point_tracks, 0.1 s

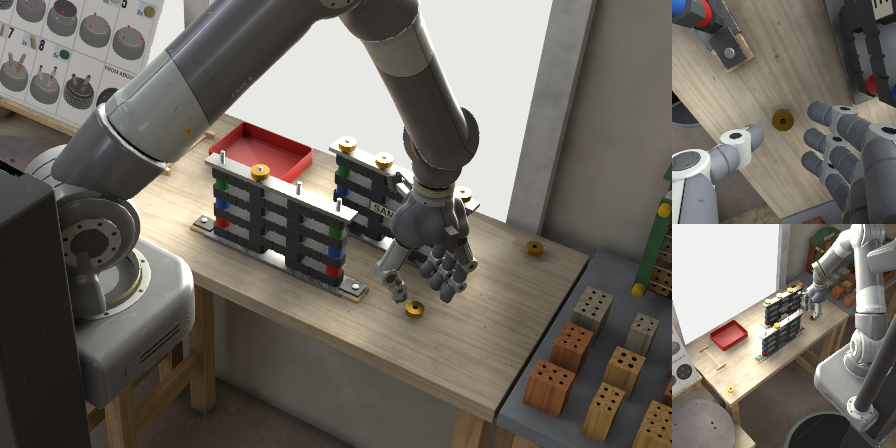R 129 93 1587, -6 77 64, 88 -26 39, 42, tips 0 -34 176, 30 32 178, 0 32 178, -30 32 178. Base. Camera 1975, 6 -77 -63
0: (427.1, 223.4, 1.511)
1: (401.0, 288.8, 1.575)
2: (435.2, 277.4, 1.599)
3: (0.000, -0.034, 0.176)
4: (0.030, 0.032, 0.178)
5: (0.000, 0.032, 0.178)
6: (-0.030, 0.032, 0.178)
base: (0.000, 0.000, 0.000)

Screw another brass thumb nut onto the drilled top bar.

0: (425.8, 233.5, 1.524)
1: (399.8, 298.1, 1.588)
2: (433.7, 286.8, 1.612)
3: (0.000, -0.033, 0.175)
4: (0.030, 0.031, 0.178)
5: (0.000, 0.031, 0.178)
